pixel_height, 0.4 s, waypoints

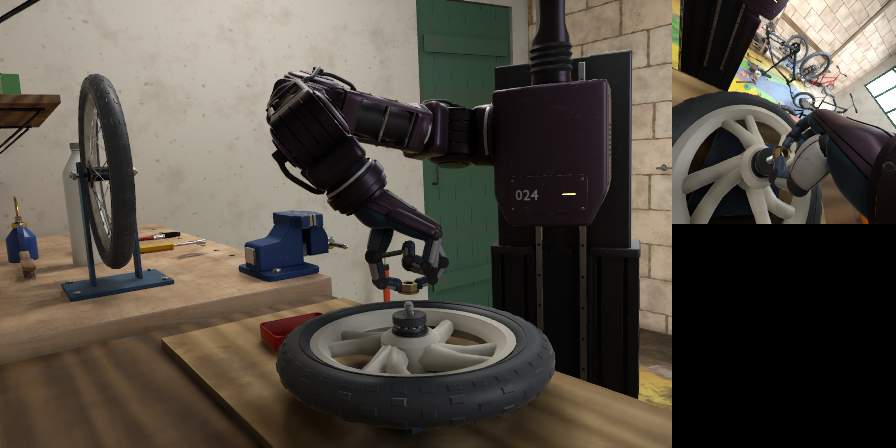R 70 151 570, 0 100 0, 99 0 14, 6, tips 15 26 90, 15 51 91, 5 38 53, -8 35 47, -18 34 43. Base. Camera 278, -1 12 99, 100 6 0

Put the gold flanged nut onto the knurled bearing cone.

R409293126500500500494t501506498i501495497m500500500r500500500l500500500 B500500500
